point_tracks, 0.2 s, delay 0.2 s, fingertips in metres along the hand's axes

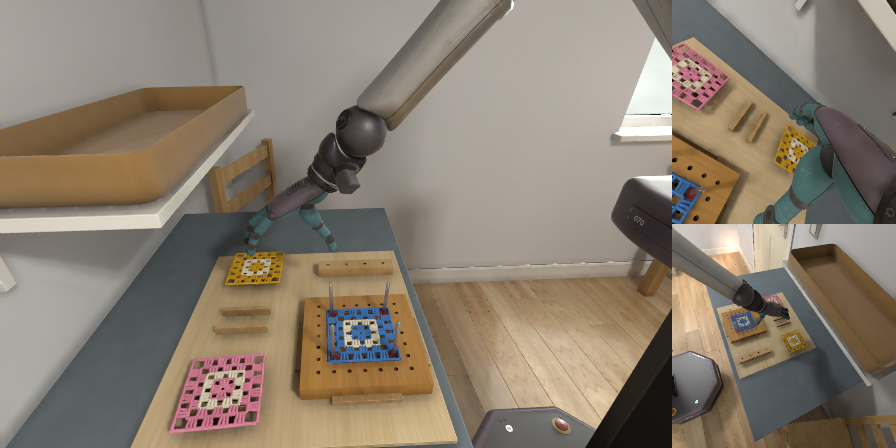R -77 47 599, -1 86 52, -100 2 -6, 96, tips 15 -25 116, 21 118 116, 4 119 118, -12 119 114, -28 115 95. Base. Camera 1263, -1 -87 -49
0: (287.4, 187.6, 0.537)
1: (324.2, 248.5, 0.602)
2: (258.4, 250.0, 0.595)
3 thumb: (0.015, -0.025, 0.116)
4 index: (0.021, 0.118, 0.116)
5 middle: (0.004, 0.119, 0.118)
6 ring: (-0.012, 0.119, 0.114)
7 little: (-0.028, 0.115, 0.095)
base: (0.000, 0.000, 0.000)

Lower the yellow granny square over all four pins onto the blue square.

0: (249.8, 181.5, 0.609)
1: (286.1, 236.3, 0.675)
2: (227.1, 237.4, 0.669)
7 little: (-0.029, 0.116, 0.094)
